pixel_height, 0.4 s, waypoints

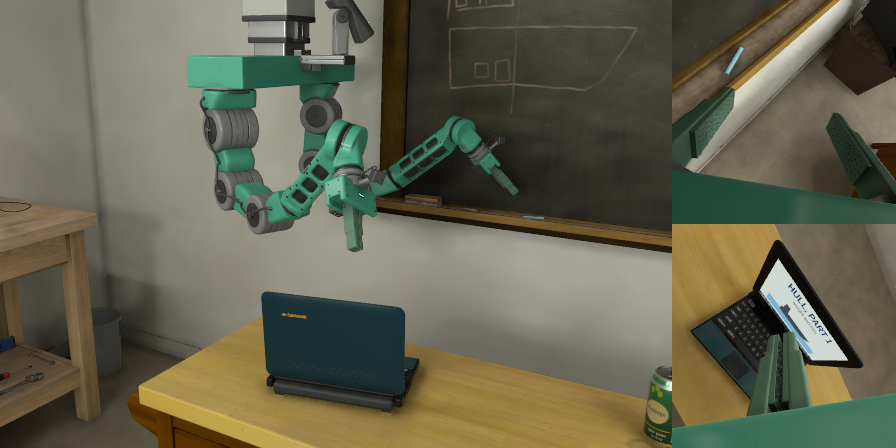R 40 371 1192, 7 77 -63, -60 -47 -65, 2. L 551 419 2065, 69 72 1, 1 0 -100, 104. Base. Camera 634, 0 26 97, 100 -1 0

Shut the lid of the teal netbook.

R337272252505539468504 L508186214
